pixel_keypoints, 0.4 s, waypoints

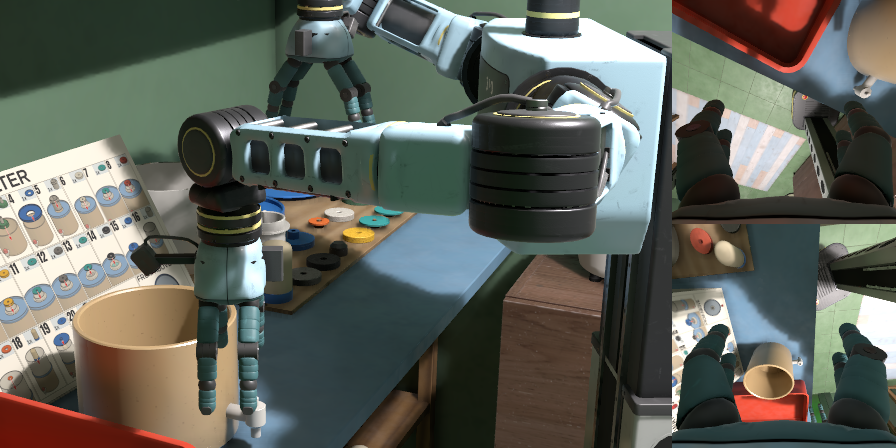R -22 -140 1395, -1 95 31, 88 16 -45, 112, tips 19 -66 131, 19 66 131, -19 66 131, -19 -66 131. L -99 139 1011, 0 95 31, -2 -31 95, 112, tips 19 70 129, 19 -70 129, -19 -70 129, -19 70 129. Base. Camera 640, 1 -95 -31

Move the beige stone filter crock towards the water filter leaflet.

R483207500441334500526351500i500500500m500500500r500500500 L394538500402670500392760500t500500500i500500500m500500500r500500500 B530432480
